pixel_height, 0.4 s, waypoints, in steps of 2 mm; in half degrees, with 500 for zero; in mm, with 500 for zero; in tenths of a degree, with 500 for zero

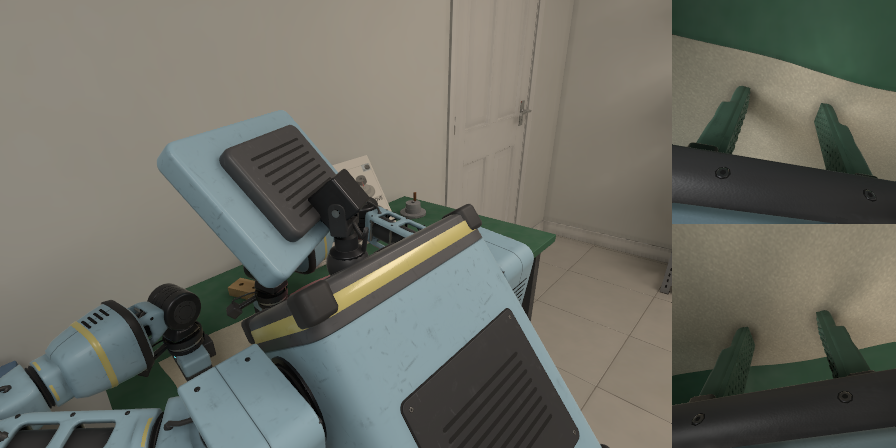R -178 581 674, 1 100 0, -65 0 76, 55. L -326 581 553, 0 100 -1, -63 0 78, 58. Base. Camera 1395, -4 40 92, 100 9 0

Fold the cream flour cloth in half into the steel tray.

R281344406500500500500 L200392406500500499497 B500500500
